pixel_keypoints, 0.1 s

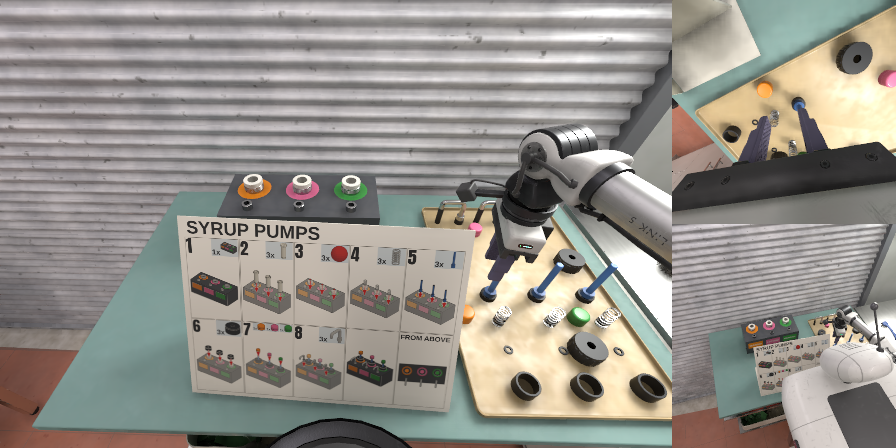R 280 70 551, 0 72 69, 24 -67 70, 38. Base. Camera 566, 0 -72 -69

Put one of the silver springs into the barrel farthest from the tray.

R702515488674606489669566490 B500500500
